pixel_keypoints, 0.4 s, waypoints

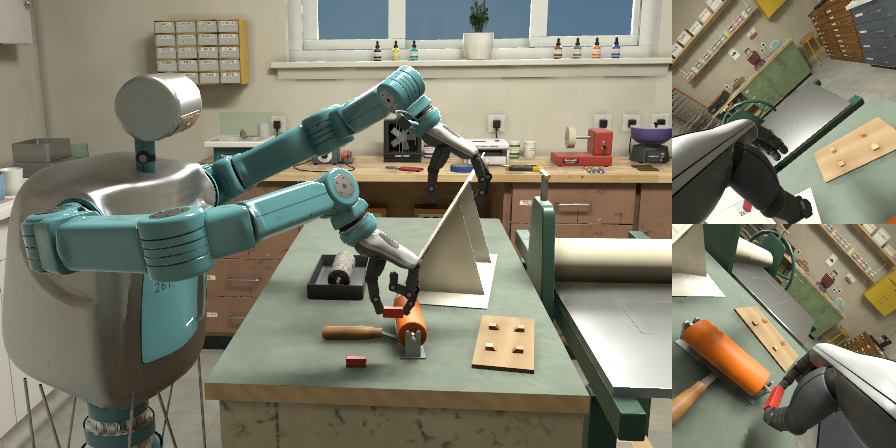R 98 139 1226, 0 97 23, 100 2 -6, 18, tips 16 23 124, 15 66 126, 7 45 62. L 225 -53 1366, 1 97 23, -100 0 3, 68, tips 15 -5 125, 21 -88 126, 4 -88 126. Base. Camera 511, -1 -97 -23

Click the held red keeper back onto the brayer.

R578527504571630503584629505t500512497i502486496m500500500 L622356501599452501642451501t500500500i500499500m500500500 B500500500
